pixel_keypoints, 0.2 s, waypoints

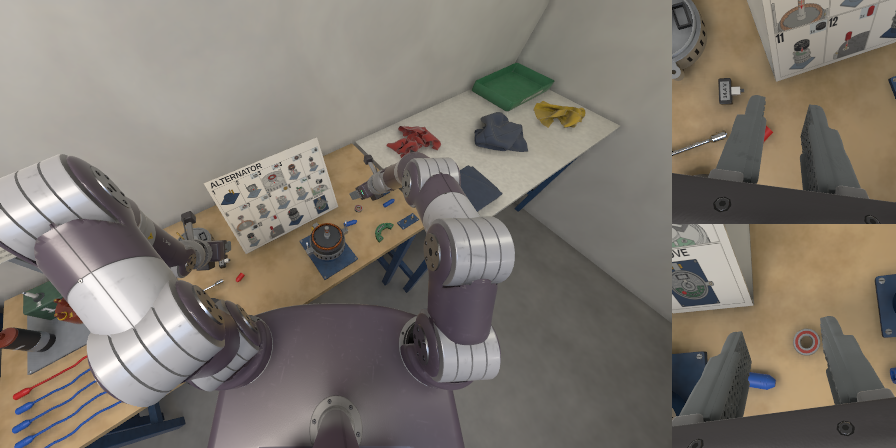R 90 -122 943, -35 6 94, 80 -50 33, 54. L -337 67 727, -4 -3 100, 100 -5 4, 29. Base. Head 0 58. Camera 874, 0 -53 -85

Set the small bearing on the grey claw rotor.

R537451553516464550531452547 L364541500393532500376533500 B500500500
